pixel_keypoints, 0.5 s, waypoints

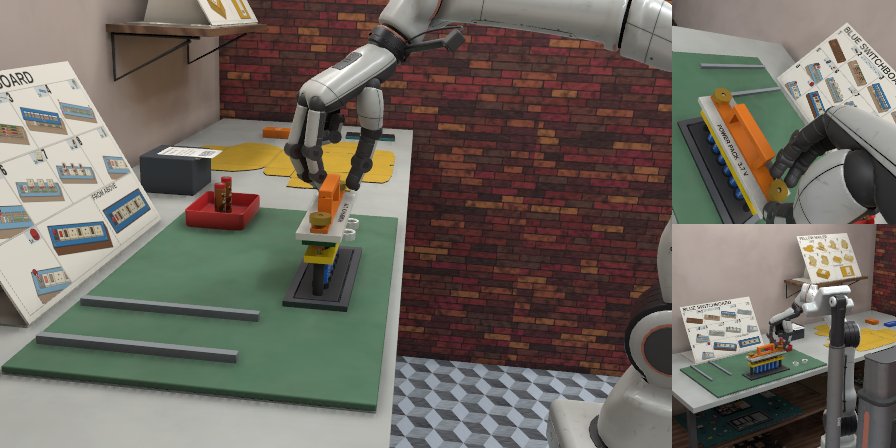R 2 -67 992, -5 95 31, -92 8 -39, 28, tips 21 42 177, 34 91 178, 8 91 177, -14 55 90, -30 55 81. Base. Camera 368, 4 -95 -30

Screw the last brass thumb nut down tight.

R504306501515429503484432496t500500500i500500499m501501500r500501504l500501503
